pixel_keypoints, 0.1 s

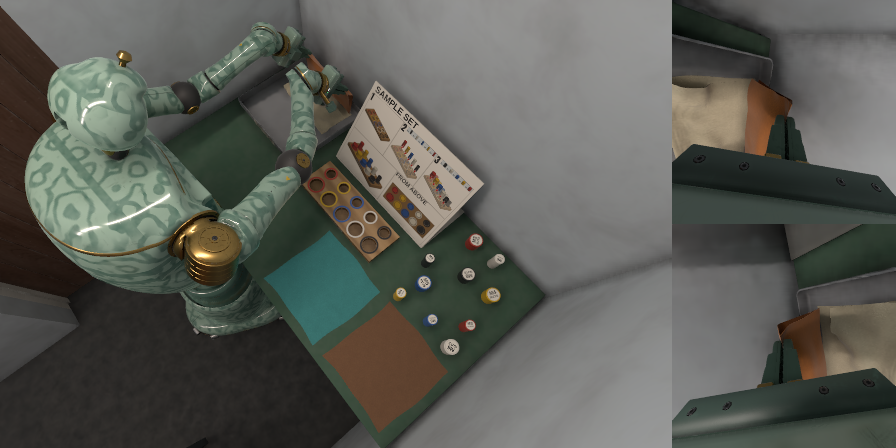R 23 -435 1254, 57 -15 81, -56 65 52, 2. L -99 -576 1305, 55 -17 82, 57 -64 -52, 2. Base. Camera 1164, -1 -34 -94

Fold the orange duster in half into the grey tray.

R482296508505303510503307506 L446240508470248510467253506 B500500500
